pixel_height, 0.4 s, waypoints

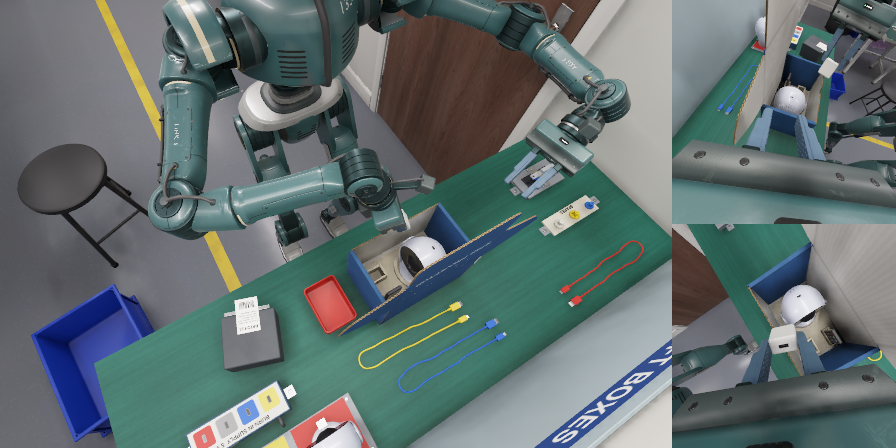R 137 662 340, 43 90 10, 18 2 -98, 35. L 376 618 390, -63 58 -52, -63 1 78, 32. Base. Camera 897, 2 90 44, 100 -2 0

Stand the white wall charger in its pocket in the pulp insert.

R392229222501554521494 L551200285516517477500 B500500500
